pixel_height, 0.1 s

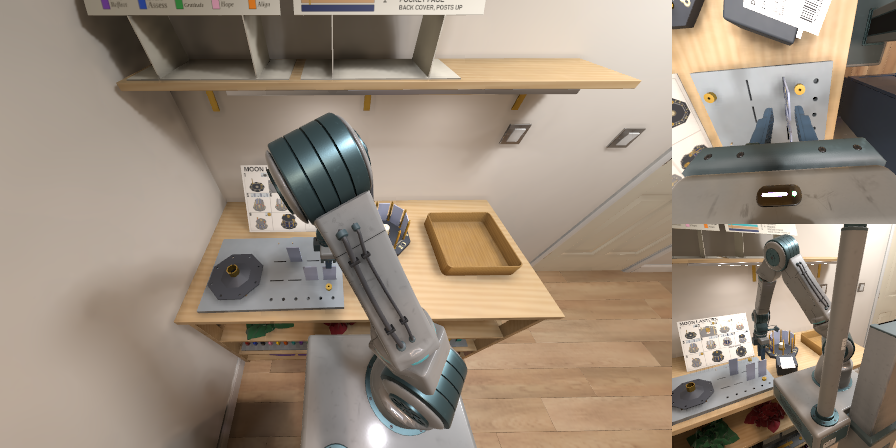R -25 660 413, -1 100 0, 4 0 -100, 30. Base. Head -1 49. Camera 811, 0 75 66, 100 0 0

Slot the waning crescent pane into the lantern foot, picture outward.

R328261141500501500500 B500500500 E500500
